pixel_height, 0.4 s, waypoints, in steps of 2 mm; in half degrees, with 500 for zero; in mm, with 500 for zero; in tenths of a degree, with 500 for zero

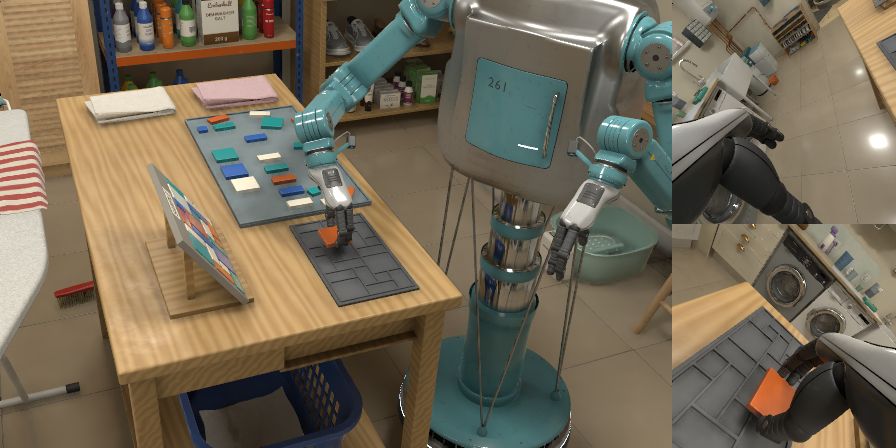R 29 883 1360, 0 100 1, 36 1 -93, 52, tips 15 14 124, 21 80 126, 4 80 125. L 434 776 1140, 2 100 2, 62 -3 78, 96, tips 15 12 123, 21 -106 124, 4 -106 125. Base. Camera 1782, 2 54 84, 100 -3 0

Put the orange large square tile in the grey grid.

R343239443499500500486t502511499i500493499m500496499 L568253503 B500501500
